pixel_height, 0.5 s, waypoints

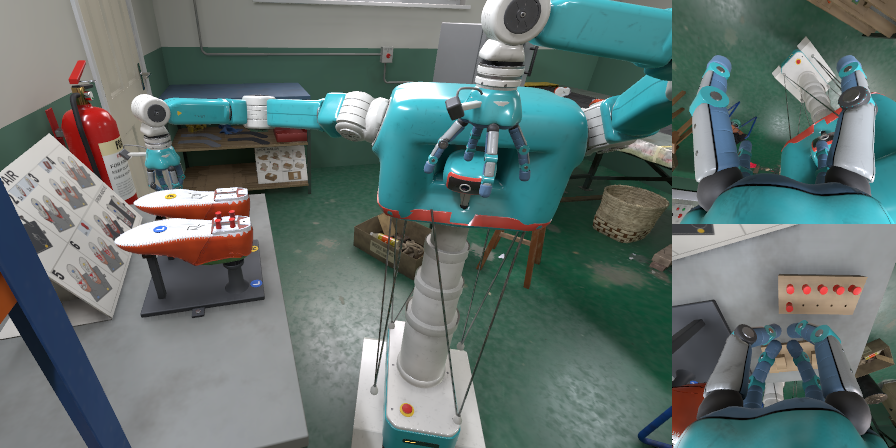R -435 422 871, 0 100 0, 64 0 77, 14, tips 0 -13 123, 14 0 123, 0 14 123, -13 0 123. L 228 209 532, 0 100 0, -99 0 16, 126, tips 0 73 123, 73 0 123, 0 -73 123, -73 0 123. Base. Camera 535, 1 51 86, 100 -2 0

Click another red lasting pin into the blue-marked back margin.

R172210052500501501499i500500500m500500500r500500500 L475170326
